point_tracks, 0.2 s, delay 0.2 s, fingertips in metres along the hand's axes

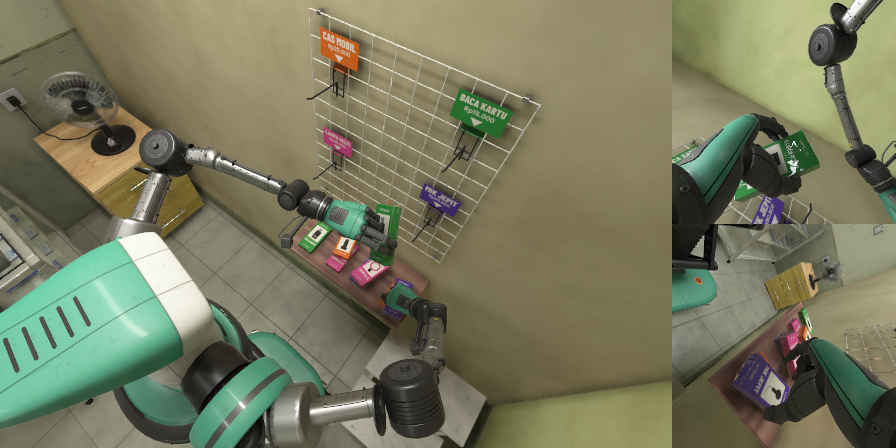R 199 247 1072, 20 14 97, -90 -36 24, 52, tips 15 1 125, 15 92 126, 6 43 74, -10 40 66, -21 39 60. L 99 44 743, 78 40 47, -44 -17 88, 59, tips 15 -10 124, 24 -84 125, 6 -84 126, -10 -43 56, -22 -42 51. Base. Camera 1131, 1 -52 -85
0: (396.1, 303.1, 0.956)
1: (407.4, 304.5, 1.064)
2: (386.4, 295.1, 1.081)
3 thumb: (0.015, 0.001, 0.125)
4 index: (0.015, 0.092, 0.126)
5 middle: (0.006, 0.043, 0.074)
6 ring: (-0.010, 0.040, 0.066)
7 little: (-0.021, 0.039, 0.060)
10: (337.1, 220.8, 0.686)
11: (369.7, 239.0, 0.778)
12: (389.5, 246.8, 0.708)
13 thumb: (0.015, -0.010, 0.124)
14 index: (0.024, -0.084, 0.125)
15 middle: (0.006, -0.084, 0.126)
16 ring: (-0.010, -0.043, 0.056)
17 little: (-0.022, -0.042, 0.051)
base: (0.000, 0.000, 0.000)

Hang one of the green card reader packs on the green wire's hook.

0: (396.1, 303.2, 0.956)
1: (407.5, 304.5, 1.064)
2: (386.4, 295.2, 1.081)
5 middle: (0.006, 0.044, 0.074)
10: (366.0, 229.7, 0.602)
11: (385.0, 227.1, 0.715)
12: (407.2, 244.6, 0.680)
13 thumb: (0.015, -0.022, 0.123)
14 index: (0.024, -0.079, 0.125)
15 middle: (0.006, -0.078, 0.124)
17 little: (-0.021, -0.041, 0.051)
